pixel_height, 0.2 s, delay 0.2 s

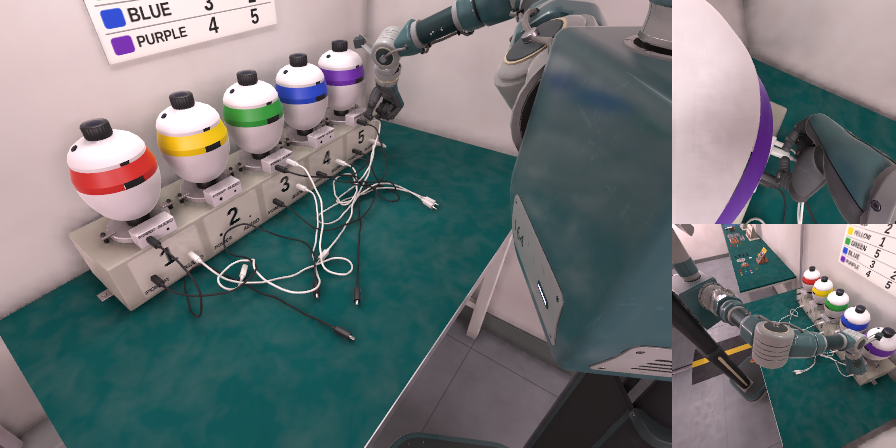R 83 425 985, -45 89 -8, 61 37 70, 0, tips 15 37 106, 19 56 109, 7 46 62, -10 43 56, -22 42 50. Base. Camera 538, -2 62 78, 100 3 0

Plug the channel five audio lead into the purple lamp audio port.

R370122112500499500502t499497500i500501500m500500500r500501500l500500500 B500500501
